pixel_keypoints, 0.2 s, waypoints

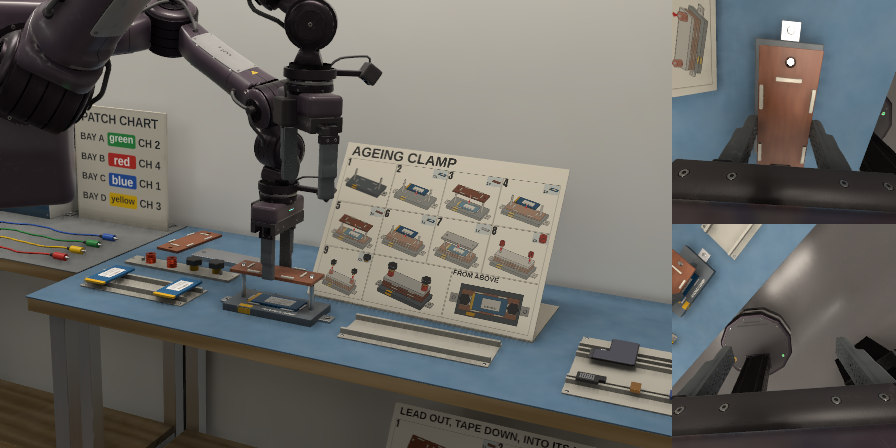R -40 -60 1164, -4 96 27, 45 26 -86, 110. L -102 75 1477, -4 96 27, -39 23 -89, 55. Base. Camera 549, 4 -96 -27

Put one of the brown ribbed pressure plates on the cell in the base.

R473301500451419500491449500 L442474503431582505449565500 B500500500
